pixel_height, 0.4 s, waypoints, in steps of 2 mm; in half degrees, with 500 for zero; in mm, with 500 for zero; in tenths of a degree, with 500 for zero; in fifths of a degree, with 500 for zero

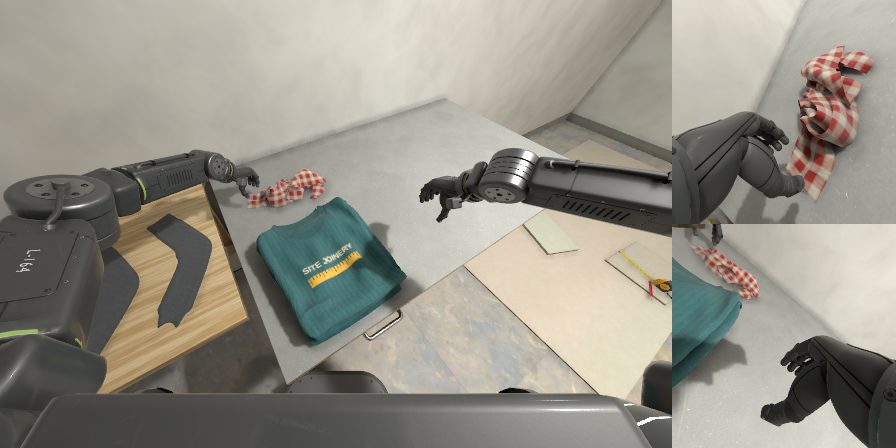R 239 418 375, 0 100 0, -31 0 95, 56, tips 12 5 104, 17 74 105, 3 73 105, -10 73 103, -23 75 92. L -288 531 561, 0 100 2, -29 1 -96, 44, tips 13 -11 104, 18 -68 106, 3 -68 105, -11 -68 102, -23 -69 92. Base. Head 0 52. Camera 1390, 0 79 61, 100 0 0

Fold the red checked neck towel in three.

R431207486500500500501t500500500i500500500r500500500l501500500 L250191423502462499499t500500500i500501500m500500500r500500500l500500500
